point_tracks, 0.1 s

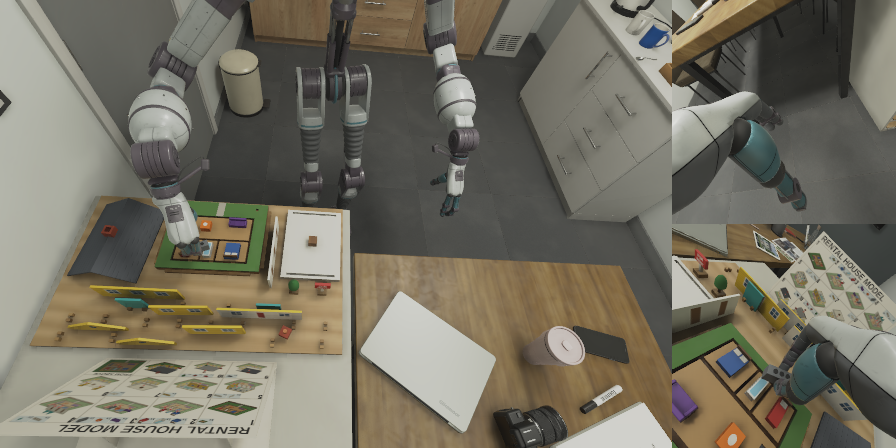R -381 60 873, -13 52 84, 31 83 -47, 4, tips 21 39 153, 25 73 155, 8 56 79. L 424 -109 1326, -20 40 90, -21 -91 36, 119, tips 22 14 152, 30 -130 154, 6 -130 154. Base. Camera 1661, 8 -51 -85
0: (182.3, 221.9, 0.772)
1: (193.7, 241.4, 0.879)
2: (194.7, 249.1, 0.868)
3: (0.021, 0.039, 0.153)
4: (0.025, 0.073, 0.155)
5: (0.008, 0.056, 0.079)
10: (453.6, 181.5, 1.218)
11: (432.7, 181.9, 1.351)
12: (443.8, 211.7, 1.301)
13: (0.022, 0.014, 0.152)
14: (0.030, -0.130, 0.154)
15: (0.006, -0.130, 0.154)
base: (0.000, 0.000, 0.000)

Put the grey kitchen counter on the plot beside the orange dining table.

0: (178.2, 213.5, 0.783)
1: (189.3, 235.2, 0.887)
2: (192.0, 240.7, 0.879)
3: (0.023, 0.048, 0.150)
4: (0.026, 0.063, 0.152)
5: (0.008, 0.055, 0.080)
10: (453.6, 181.5, 1.219)
11: (432.7, 181.9, 1.351)
12: (443.8, 211.7, 1.301)
